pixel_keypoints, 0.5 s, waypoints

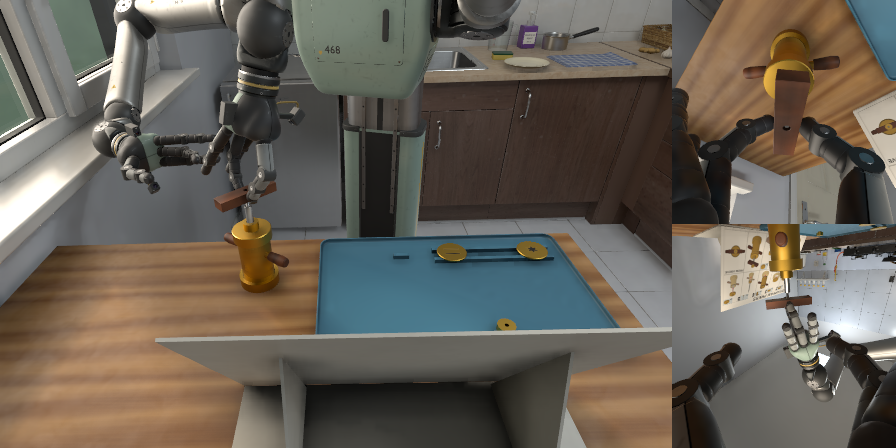R -305 -104 786, 76 33 -55, 64 -43 63, 80, tips 0 -50 145, 23 102 129, 0 48 147, -23 102 129. L -144 -58 671, -20 90 39, 66 42 -62, 20, tips 0 23 144, 23 -88 140, 0 -15 146, -23 -88 140. Base. Camera 505, -3 -84 -55

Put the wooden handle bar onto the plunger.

R304392500310432498360402501t500500500i500499501m500500500r500499501 L421344513414458517407450503t500496499i500499499m500506498r500500500 B500500500
